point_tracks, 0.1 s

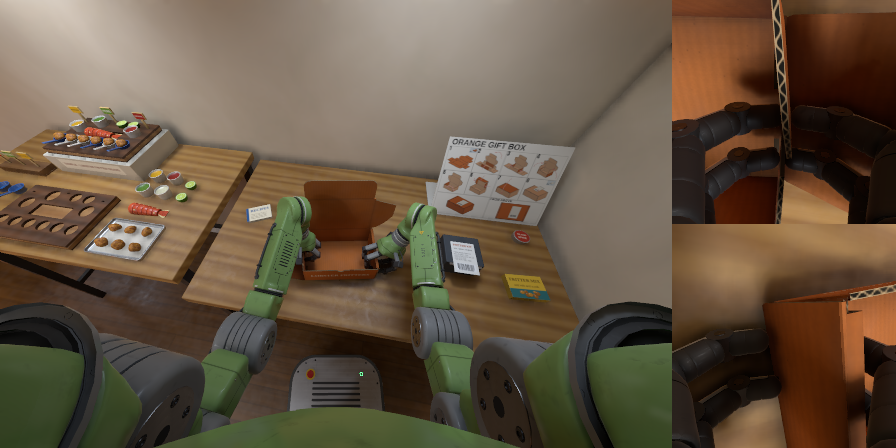R 126 151 788, -47 67 58, -88 -34 -33, 16, tips 19 -17 129, 18 15 129, -18 21 129, -18 -10 125. L -110 115 791, 0 58 81, -100 3 -2, 3, tips 18 12 129, 18 -7 129, -18 -10 130, -18 8 130. Base. Head 0 54. Camera 1599, 0 -58 -81
0: (392.0, 245.0, 0.719)
1: (375.1, 267.2, 0.794)
2: (366.6, 264.4, 0.783)
3: (0.019, -0.017, 0.129)
4: (0.018, 0.015, 0.129)
5: (-0.018, 0.021, 0.129)
6: (-0.018, -0.010, 0.125)
10: (299.4, 237.5, 0.693)
11: (300.5, 255.6, 0.791)
12: (307.1, 255.4, 0.791)
13: (0.018, 0.012, 0.129)
14: (0.018, -0.007, 0.129)
15: (-0.018, -0.010, 0.130)
16: (-0.018, 0.008, 0.130)
base: (0.000, 0.000, 0.000)
head: (-0.001, 0.950)

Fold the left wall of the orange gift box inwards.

0: (391.3, 248.0, 0.736)
1: (374.0, 270.4, 0.806)
2: (366.1, 267.5, 0.794)
4: (0.018, 0.014, 0.129)
5: (-0.018, 0.016, 0.129)
6: (-0.018, -0.012, 0.129)
10: (299.3, 234.5, 0.683)
11: (297.3, 253.4, 0.780)
12: (310.0, 253.0, 0.781)
13: (0.018, 0.025, 0.130)
14: (0.018, -0.020, 0.130)
15: (-0.018, -0.021, 0.130)
16: (-0.018, 0.022, 0.130)
